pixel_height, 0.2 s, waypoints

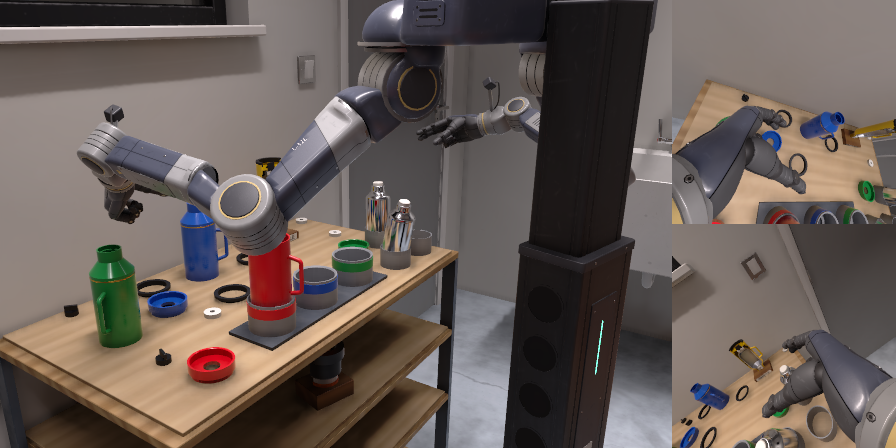R 247 288 1607, -89 40 -21, -23 0 97, 96, tips 15 -8 124, 24 102 126, 6 103 126, -10 40 66, -21 40 59. L -370 329 1160, 51 52 69, 85 -41 -32, 92, tips 15 8 124, 24 -97 126, 6 -101 125, -10 -40 66, -21 -40 59. Base. Camera 615, 0 31 95, 100 1 0

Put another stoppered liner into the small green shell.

R420168236500500508485t500501500i500499500m500498500r500500501l500500500 L141203285478478496479t500489501i500509500m500512500r500500500l499500499 B499501500
